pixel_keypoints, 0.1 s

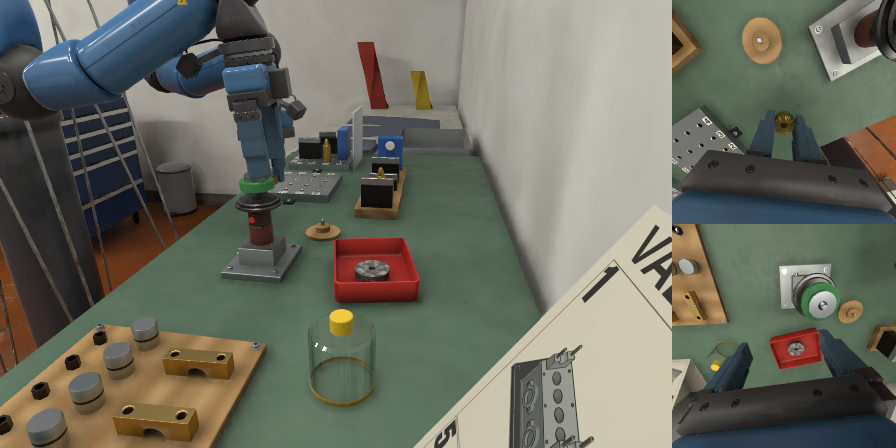R -94 -90 602, 12 92 37, 6 -38 92, 94. L -127 -92 843, 3 93 38, -80 25 -55, 27. Camera 340, -2 -92 -38

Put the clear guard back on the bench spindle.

R424266427428431424454396435 L425297457422398463439395456
